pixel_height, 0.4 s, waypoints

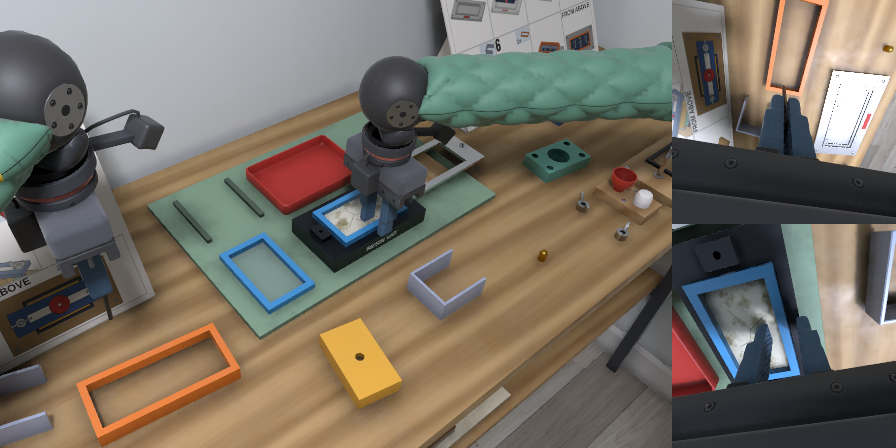R 94 617 637, -1 100 0, 63 0 -77, 26. L -200 469 385, 4 100 2, 53 -1 -85, 4. Base. Camera 667, 4 70 71, 100 -6 0

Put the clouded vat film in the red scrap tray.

R375219049500500500474 L096279199500500500496 B500500500
